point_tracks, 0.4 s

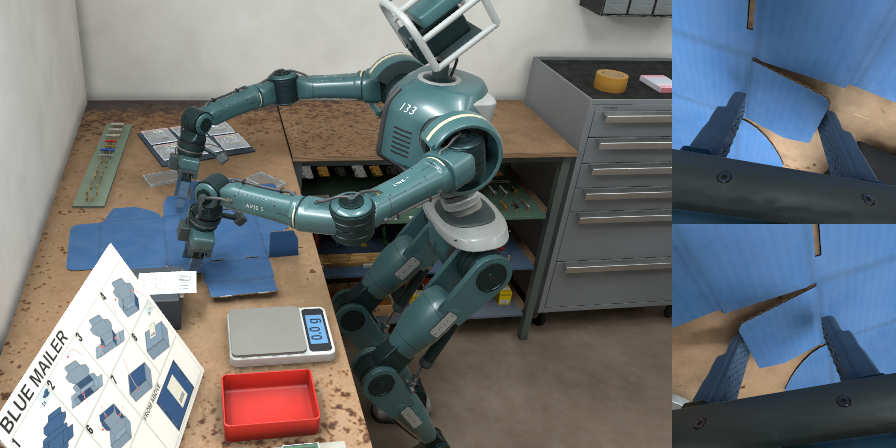R -402 -64 1844, -27 92 27, 27 34 -90, 66. L -325 89 1586, -35 75 55, 23 64 -73, 66. Base. Camera 913, 6 -87 -50
0: (188.4, 153.5, 1.811)
1: (177.4, 192.9, 1.882)
2: (179.7, 203.2, 1.805)
10: (201.4, 222.3, 1.519)
11: (189.4, 276.9, 1.554)
12: (186.3, 250.3, 1.617)
base: (0.000, 0.000, 0.000)

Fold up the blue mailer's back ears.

0: (187.8, 143.5, 1.797)
1: (177.1, 186.3, 1.858)
2: (179.1, 193.0, 1.778)
10: (201.1, 210.8, 1.507)
11: (188.7, 263.5, 1.553)
12: (185.5, 234.6, 1.610)
